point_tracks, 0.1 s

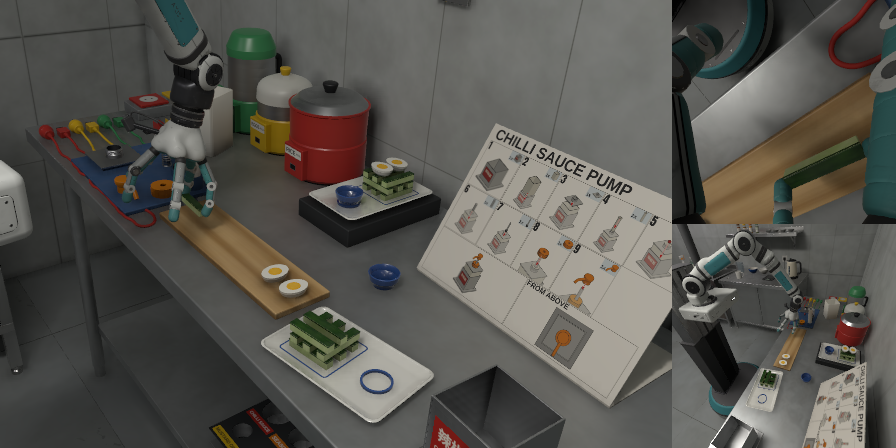R -321 -50 1261, -30 91 29, 75 4 66, 137, tips 0 -76 148, 100 -33 140, 47 61 147, -46 61 147, -102 -33 138. Camera 672, 5 -87 -48
0: (180.6, 136.9, 1.226)
1: (126.0, 194.0, 1.210)
2: (202.3, 199.3, 1.312)
3: (0.000, -0.076, 0.148)
4: (0.100, -0.033, 0.140)
5: (0.047, 0.061, 0.147)
6: (-0.046, 0.061, 0.147)
7: (-0.102, -0.033, 0.138)

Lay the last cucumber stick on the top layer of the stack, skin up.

0: (195.4, 142.4, 1.188)
1: (140.5, 201.9, 1.171)
2: (215.9, 206.2, 1.274)
3: (0.000, -0.075, 0.148)
4: (0.104, -0.034, 0.137)
5: (0.044, 0.060, 0.148)
6: (-0.044, 0.060, 0.148)
7: (-0.099, -0.032, 0.140)
